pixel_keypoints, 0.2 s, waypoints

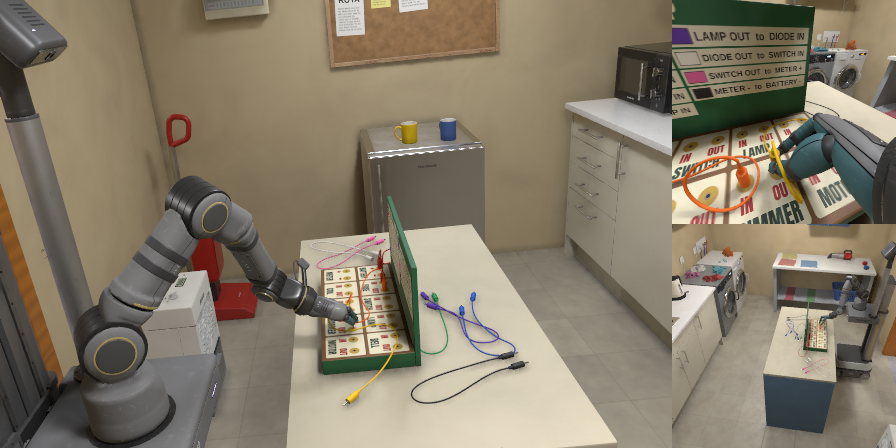R 35 216 1305, 48 42 77, 78 20 -59, 2, tips 11 28 105, 14 48 107, 6 38 53. Base. Camera 756, -9 -92 -37

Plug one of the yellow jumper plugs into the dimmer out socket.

R489616501511639499517643502t503517494i502483493m500500499 B500500500
